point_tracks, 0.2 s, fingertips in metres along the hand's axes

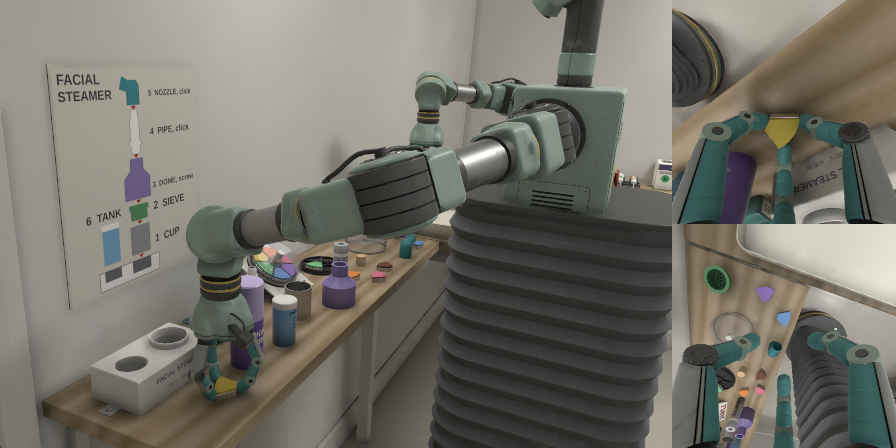R 239 -128 1575, -4 96 28, 78 20 -59, 62, tips 0 -39 146, 34 19 146, -34 19 146. L -175 245 882, -4 96 28, -48 22 -85, 37, tips 0 26 146, 24 -14 146, -22 -12 146. Base. Camera 502, 4 -96 -28
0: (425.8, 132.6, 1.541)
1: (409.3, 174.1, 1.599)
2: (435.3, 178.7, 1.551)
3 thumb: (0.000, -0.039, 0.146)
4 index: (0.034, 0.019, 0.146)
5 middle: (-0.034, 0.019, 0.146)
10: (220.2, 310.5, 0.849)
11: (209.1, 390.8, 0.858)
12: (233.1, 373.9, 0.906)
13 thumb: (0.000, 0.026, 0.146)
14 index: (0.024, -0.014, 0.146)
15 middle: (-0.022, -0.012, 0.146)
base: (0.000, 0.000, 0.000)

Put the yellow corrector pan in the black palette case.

0: (425.9, 132.5, 1.541)
1: (409.4, 174.1, 1.598)
2: (435.3, 178.7, 1.551)
3 thumb: (0.000, -0.038, 0.146)
10: (220.2, 310.4, 0.849)
11: (212.3, 388.4, 0.864)
12: (230.2, 375.9, 0.900)
13 thumb: (0.000, 0.023, 0.145)
14 index: (0.018, -0.011, 0.144)
15 middle: (-0.017, -0.010, 0.145)
